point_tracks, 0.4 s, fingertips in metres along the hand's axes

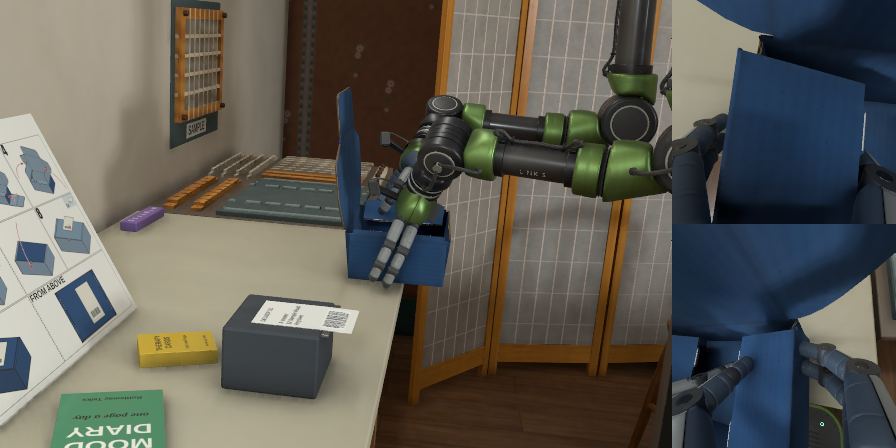R 87 -27 1528, -57 82 -5, -3 4 100, 48, tips 0 -41 143, 12 23 145, -12 25 146. L 79 69 1353, -42 88 21, 9 -19 98, 119, tips 0 69 146, 12 -65 147, -12 -68 146. Base. Camera 1209, 6 -97 -24
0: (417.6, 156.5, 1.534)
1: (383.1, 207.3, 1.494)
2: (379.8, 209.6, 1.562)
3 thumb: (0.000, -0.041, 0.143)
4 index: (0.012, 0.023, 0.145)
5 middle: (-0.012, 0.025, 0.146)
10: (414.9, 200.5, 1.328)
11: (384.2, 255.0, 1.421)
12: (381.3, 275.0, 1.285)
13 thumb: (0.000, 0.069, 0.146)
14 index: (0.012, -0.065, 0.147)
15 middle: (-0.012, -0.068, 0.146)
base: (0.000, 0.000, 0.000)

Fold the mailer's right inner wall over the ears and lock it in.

0: (415.3, 151.7, 1.573)
1: (389.0, 198.4, 1.516)
2: (384.7, 203.8, 1.546)
3 thumb: (0.000, -0.023, 0.142)
4 index: (0.012, 0.013, 0.143)
5 middle: (-0.012, 0.013, 0.143)
10: (414.3, 204.8, 1.333)
11: (384.2, 261.1, 1.422)
12: (381.3, 278.3, 1.287)
13 thumb: (0.000, 0.068, 0.146)
14 index: (0.012, -0.066, 0.147)
15 middle: (-0.012, -0.067, 0.146)
base: (0.000, 0.000, -0.001)
